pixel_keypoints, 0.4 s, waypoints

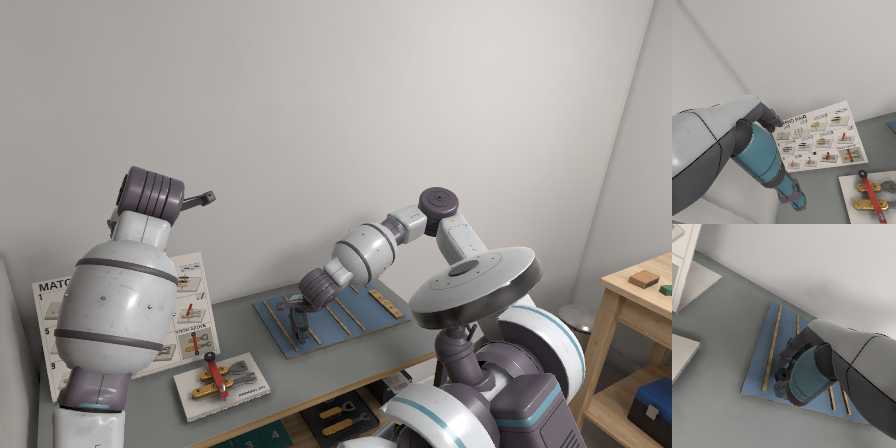R -103 324 1331, -3 91 40, -28 -39 88, 20, tips 22 37 153, 34 78 154, 9 78 154. L -381 70 895, -14 79 60, 70 51 -51, 119, tips 22 14 152, 30 -130 154, 6 -130 154. Base. Camera 884, 3 -92 -40

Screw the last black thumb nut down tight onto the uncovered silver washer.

R461584472464641480459635468t501516495i499491497m499491496 L301478500 B500500500
